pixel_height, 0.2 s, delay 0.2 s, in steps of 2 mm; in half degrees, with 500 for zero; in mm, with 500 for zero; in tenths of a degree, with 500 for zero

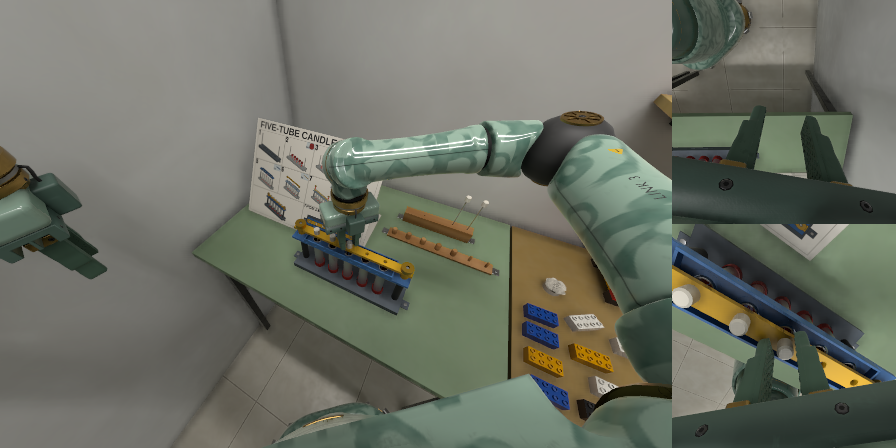R 30 414 319, 4 100 0, 95 -3 31, 21. L -342 261 171, -1 100 0, -75 0 66, 35. Base. Camera 1379, 0 74 67, 100 0 0

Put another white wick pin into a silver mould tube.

R348238489500500500500 L086258559 B500500500
